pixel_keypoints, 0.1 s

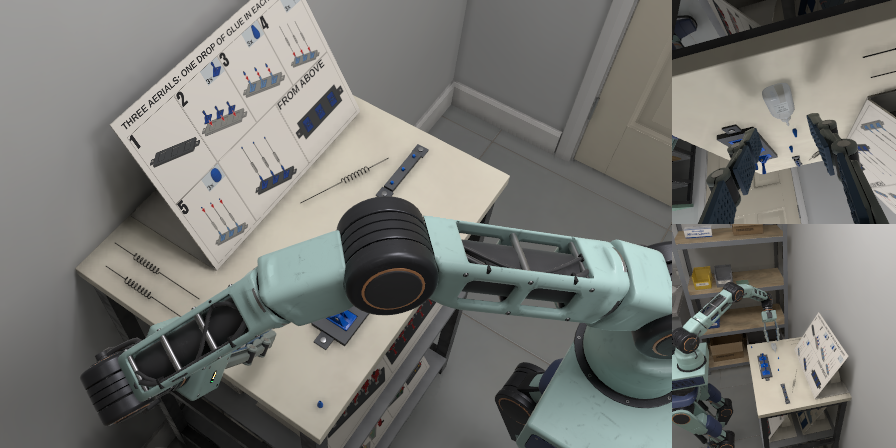R -133 155 1121, 41 -11 91, -83 -46 32, 56. Base. Camera 1084, 0 -55 -83

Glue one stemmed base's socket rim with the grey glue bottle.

R363686501430676501389637501 B500500500
